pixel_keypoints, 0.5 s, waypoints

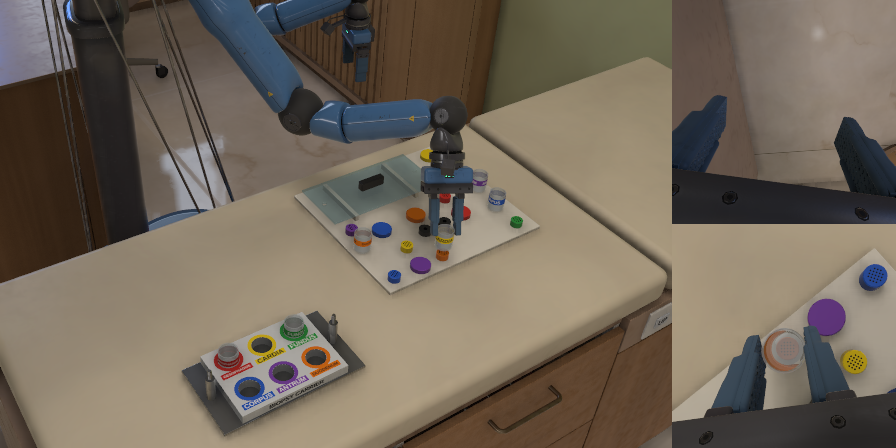R 217 9 1675, 0 99 17, -100 2 -8, 35. L 49 -418 2260, -4 77 63, -30 -61 73, 94. Base. Camera 1925, 4 -77 -63

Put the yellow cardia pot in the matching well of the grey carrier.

R536459437547554436521554437 L520204500 B500500500
